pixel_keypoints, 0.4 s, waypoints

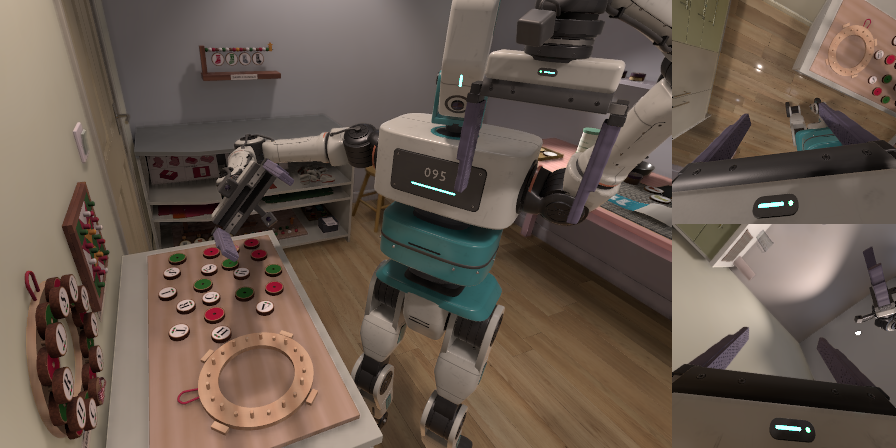R -118 -13 588, 36 25 -90, 59 -81 1, 128. L 230 -37 504, -4 87 49, -82 -31 48, 128. Base. Camera 745, 4 -87 -49

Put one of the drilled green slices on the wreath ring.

R394493594377596674382492559 L704313500 B500500500
